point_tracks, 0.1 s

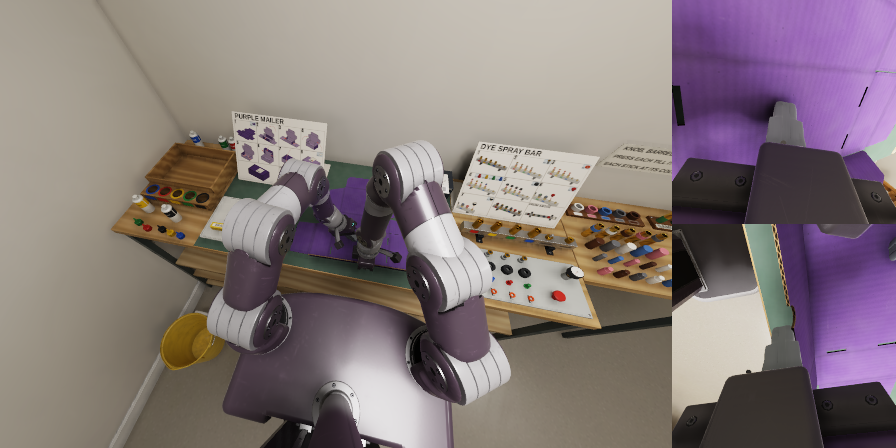R 102 147 801, 4 54 84, 17 -83 53, 0. L 72 55 928, 49 43 76, 86 -11 -50, 0. Base. Camera 1683, 0 -53 -85
0: (366.7, 249.5, 0.700)
1: (363.7, 267.2, 0.795)
2: (364.3, 262.0, 0.806)
10: (338.7, 223.7, 0.838)
11: (354.9, 236.2, 0.923)
12: (350.5, 236.6, 0.933)
base: (0.000, 0.000, 0.000)

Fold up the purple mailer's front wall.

0: (365.0, 251.7, 0.699)
1: (363.5, 269.8, 0.793)
2: (364.1, 264.5, 0.803)
10: (339.2, 223.1, 0.841)
11: (356.4, 235.5, 0.924)
12: (349.8, 236.1, 0.939)
